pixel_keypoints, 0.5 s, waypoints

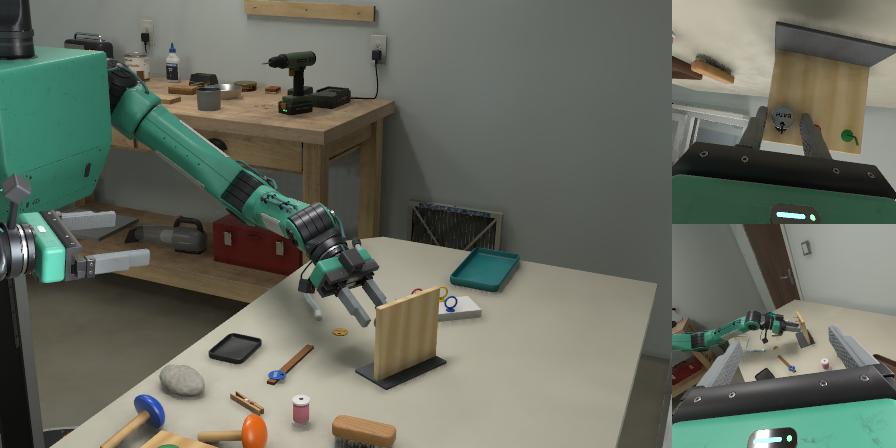R -284 18 1091, 81 -9 58, 56 41 -72, 110. L 66 154 1397, 54 72 -45, 77 -19 61, 42. Camera 707, 2 -95 -32

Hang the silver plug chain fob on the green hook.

R195535500 L502561497549634492531644501
